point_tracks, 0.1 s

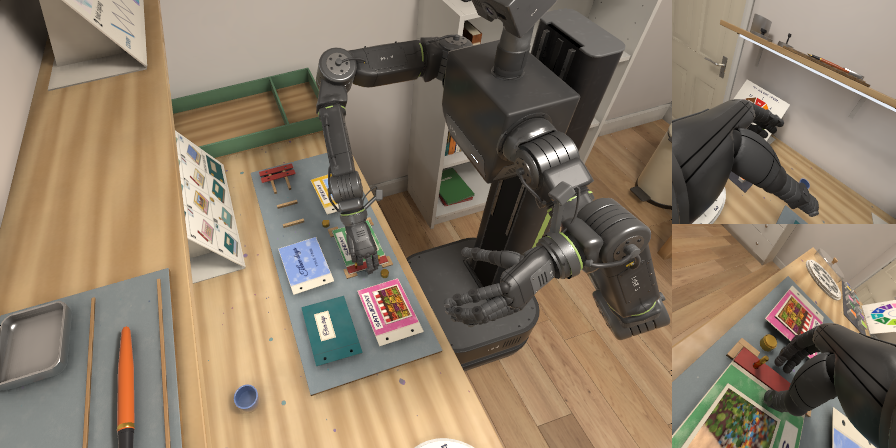R 80 94 1119, 9 66 75, 29 70 -65, 29, tips 12 19 104, 20 60 105, 6 61 105, -8 35 50, -18 33 45. L 174 75 623, -82 5 57, 40 -67 63, 81, tips 13 10 103, 18 -89 104, 3 -90 105, -11 -90 102, -24 -88 86. Base. Camera 946, -7 -64 -76
0: (365.3, 229.4, 1.029)
1: (363.8, 253.3, 1.135)
2: (370.4, 268.1, 1.103)
3: (0.012, 0.019, 0.104)
4: (0.020, 0.060, 0.105)
5: (0.006, 0.061, 0.105)
6: (-0.008, 0.035, 0.050)
7: (-0.018, 0.033, 0.045)
10: (554.3, 277.9, 0.554)
11: (467.3, 251.1, 0.655)
12: (451.3, 304.9, 0.591)
13: (0.013, 0.010, 0.103)
14: (0.018, -0.089, 0.104)
15: (0.003, -0.090, 0.105)
16: (-0.011, -0.090, 0.102)
17: (-0.024, -0.088, 0.086)
base: (0.000, 0.000, 0.000)

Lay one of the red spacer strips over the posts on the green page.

0: (365.3, 229.5, 1.029)
1: (363.5, 252.8, 1.136)
2: (370.7, 268.8, 1.101)
3: (0.013, 0.015, 0.104)
4: (0.020, 0.061, 0.105)
5: (0.005, 0.061, 0.105)
6: (-0.008, 0.033, 0.053)
7: (-0.018, 0.033, 0.047)
10: (554.3, 278.0, 0.554)
11: (467.2, 251.1, 0.655)
12: (451.3, 304.9, 0.591)
